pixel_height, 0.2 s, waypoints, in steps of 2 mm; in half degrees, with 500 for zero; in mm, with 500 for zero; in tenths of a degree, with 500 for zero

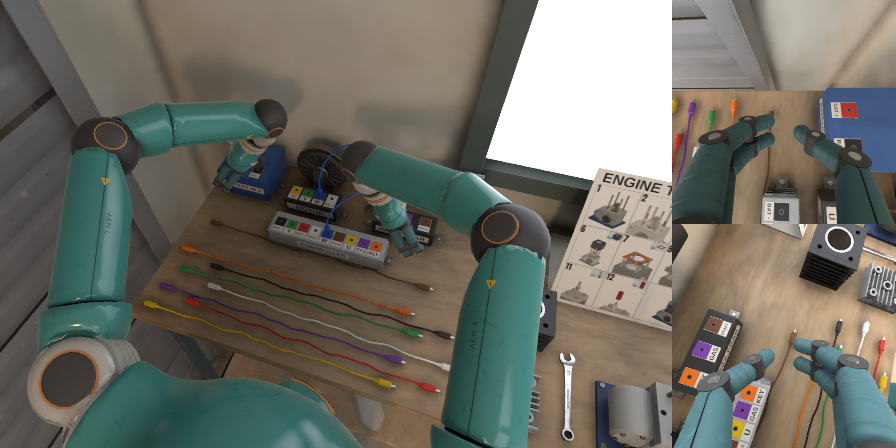R 142 745 534, 46 88 -9, 4 -12 -99, 20, tips 0 -19 146, 12 18 147, -12 18 147. L -264 740 713, -53 84 13, 35 8 93, 20, tips 0 19 145, 12 -18 146, -12 -18 147. Base. Camera 1685, -2 79 61, 100 2 0

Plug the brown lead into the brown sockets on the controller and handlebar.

R419247462493493488501t500500500i500500500m500500500 L220183465496509515501t500500500i500500500m500500500 B500500500
